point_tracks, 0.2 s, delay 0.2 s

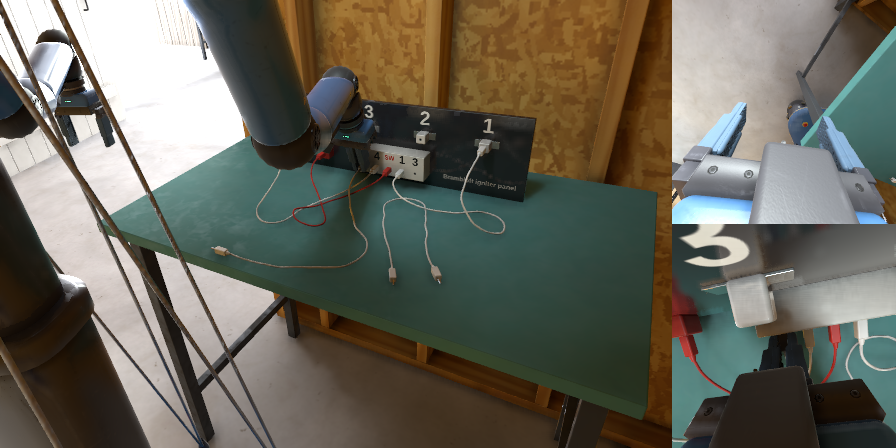R 60 -143 1143, 24 62 74, 86 22 -46, 11. L -609 -207 1193, 7 84 53, 98 5 -21, 94. Base. Camera 546, -7 -85 -53
0: (349.1, 123.6, 1.053)
1: (354.4, 161.9, 1.150)
2: (365.8, 163.9, 1.136)
10: (72.3, 91.7, 1.130)
11: (109.9, 139.8, 1.181)
12: (70.0, 139.2, 1.205)
base: (0.000, 0.000, 0.000)

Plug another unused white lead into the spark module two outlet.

0: (350.2, 123.4, 1.058)
1: (357.6, 161.5, 1.152)
2: (365.1, 162.8, 1.143)
10: (73.6, 91.7, 1.132)
11: (110.9, 139.9, 1.183)
12: (71.1, 139.2, 1.207)
